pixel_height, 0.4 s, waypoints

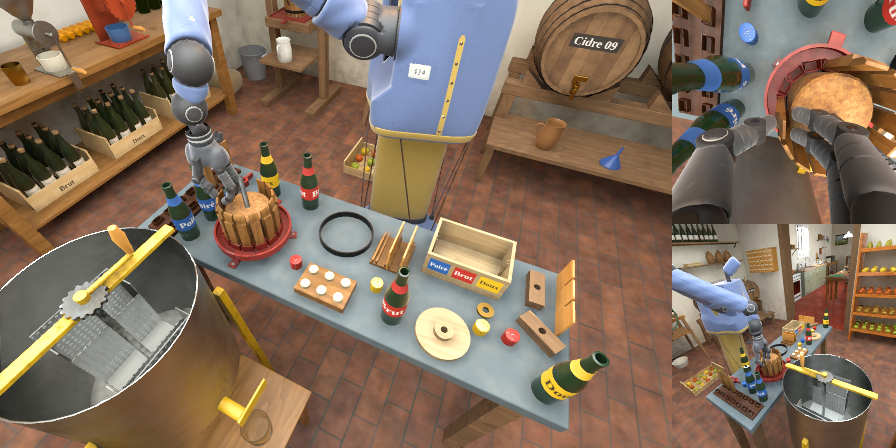R -324 646 683, 1 100 -1, 97 -2 -26, 18, tips 0 -21 177, 15 19 178, -15 20 178. Base. Camera 824, 1 75 66, 100 -1 0

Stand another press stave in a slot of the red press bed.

R218187201500500500501t500500500i500501500m500500500 B500500500
